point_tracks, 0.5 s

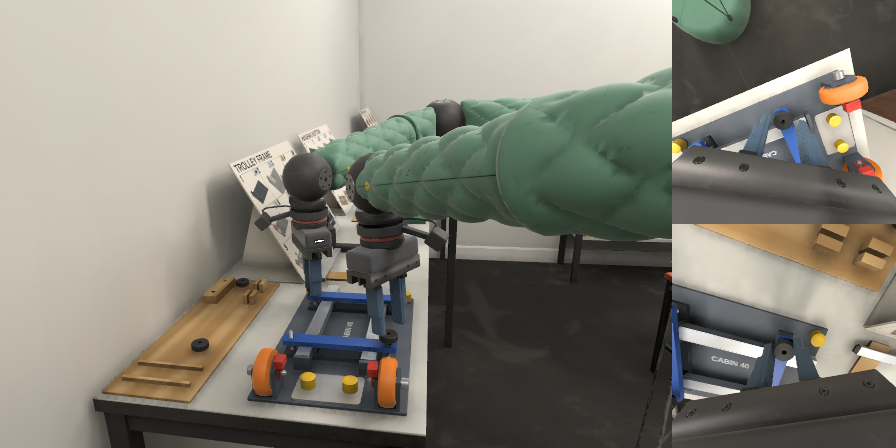R -44 117 881, 3 96 29, -32 -26 91, 27. L 79 145 694, 10 97 21, -72 22 -66, 36. Base. Camera 1218, -3 -96 -29
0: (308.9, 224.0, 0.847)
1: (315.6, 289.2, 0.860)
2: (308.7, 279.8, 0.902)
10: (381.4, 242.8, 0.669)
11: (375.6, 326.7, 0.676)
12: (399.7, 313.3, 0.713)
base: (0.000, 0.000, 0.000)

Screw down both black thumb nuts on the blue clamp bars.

0: (308.8, 224.4, 0.847)
1: (313.5, 286.8, 0.872)
2: (310.5, 282.8, 0.890)
10: (387.3, 250.9, 0.665)
11: (375.1, 332.7, 0.680)
12: (399.1, 319.0, 0.718)
